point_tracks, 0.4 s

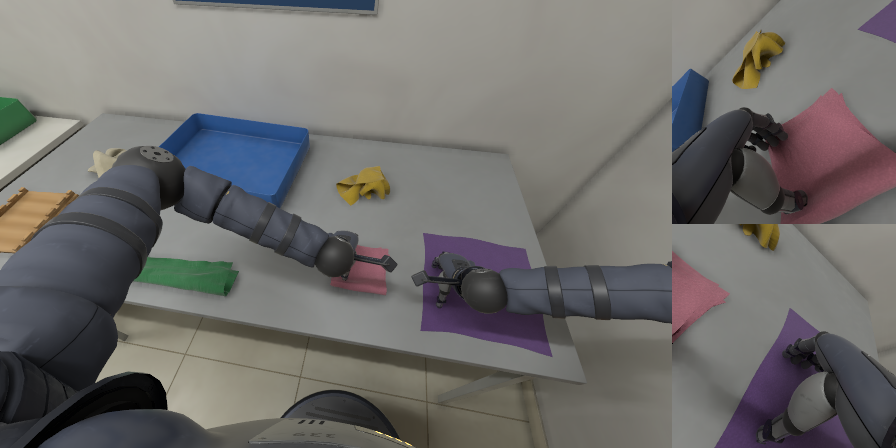R 256 147 677, 1 61 79, 17 -78 60, 90, tips 14 -6 125, 21 99 126, 4 99 126, -13 99 122, -27 97 106. L 31 98 706, 0 61 79, -18 78 -60, 67, tips 15 -6 125, 21 -88 126, 4 -88 126, -12 -89 121, -27 -87 110. Base. Head 10 52. Camera 642, 0 -61 -79
0: (453.9, 257.5, 0.581)
1: (438.9, 303.1, 0.644)
2: (436.4, 262.9, 0.709)
3: (0.014, -0.006, 0.125)
4: (0.021, 0.099, 0.126)
5: (0.004, 0.099, 0.126)
6: (-0.013, 0.099, 0.122)
7: (-0.027, 0.097, 0.106)
10: (348.5, 234.2, 0.611)
11: (344.1, 275.8, 0.680)
12: (349.4, 246.9, 0.732)
13: (0.015, -0.006, 0.125)
14: (0.021, -0.088, 0.126)
15: (0.004, -0.088, 0.126)
16: (-0.012, -0.089, 0.121)
17: (-0.027, -0.087, 0.110)
base: (0.000, 0.000, 0.000)
head: (0.175, 0.909)

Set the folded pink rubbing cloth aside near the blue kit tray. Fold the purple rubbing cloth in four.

0: (453.8, 257.9, 0.582)
1: (438.7, 303.4, 0.644)
2: (436.2, 263.2, 0.710)
3: (0.015, -0.005, 0.125)
7: (-0.027, 0.099, 0.105)
10: (348.5, 234.6, 0.613)
11: (344.2, 276.1, 0.682)
12: (349.4, 247.2, 0.734)
14: (0.021, -0.087, 0.126)
15: (0.004, -0.087, 0.126)
16: (-0.012, -0.088, 0.121)
17: (-0.028, -0.091, 0.108)
head: (0.177, 0.909)
